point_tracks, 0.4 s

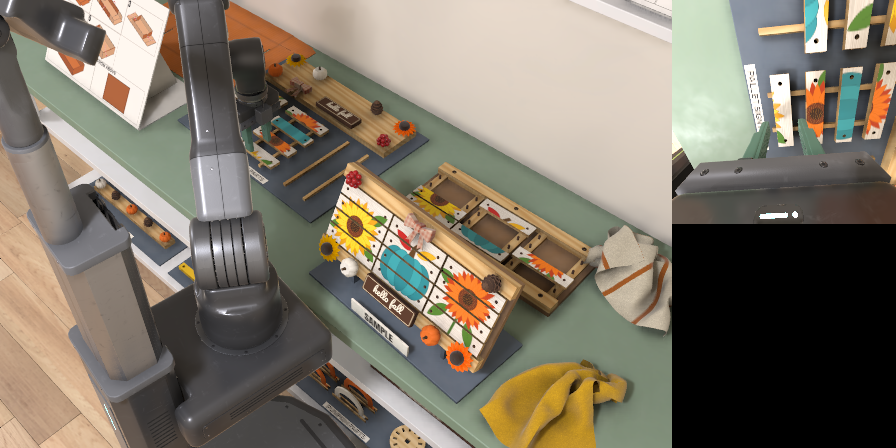R -176 -189 1781, 3 68 73, 72 -52 46, 40. Base. Camera 1229, -2 -68 -73
0: (251.5, 97.1, 1.693)
1: (246.8, 145.8, 1.767)
2: (267.2, 133.3, 1.795)
base: (0.000, 0.000, 0.000)

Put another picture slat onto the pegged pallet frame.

0: (252.5, 102.8, 1.704)
1: (247.8, 151.0, 1.778)
2: (268.1, 138.5, 1.805)
